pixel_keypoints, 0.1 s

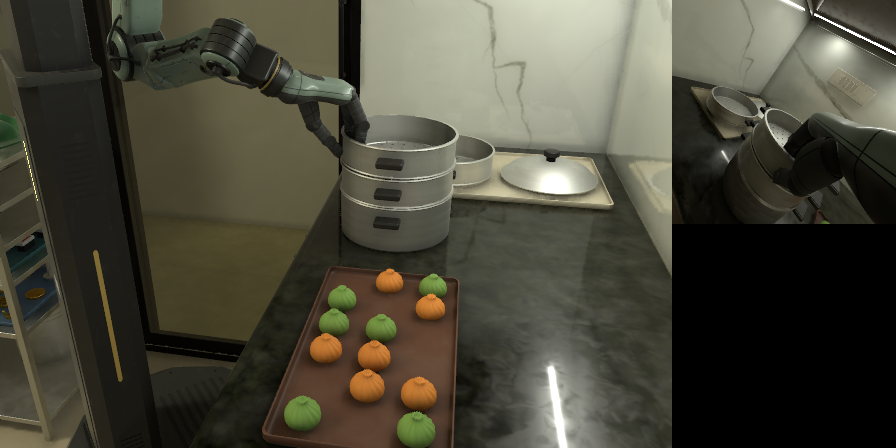R 10 -138 1095, 30 82 49, 92 -38 8, 0, tips 20 47 149, 28 68 150, 6 63 149, -16 66 146. Base. Camera 1336, 0 -90 -44

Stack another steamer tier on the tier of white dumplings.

R482291502499388502509382502t501527489i499482493m500495498r501494498 B500500500
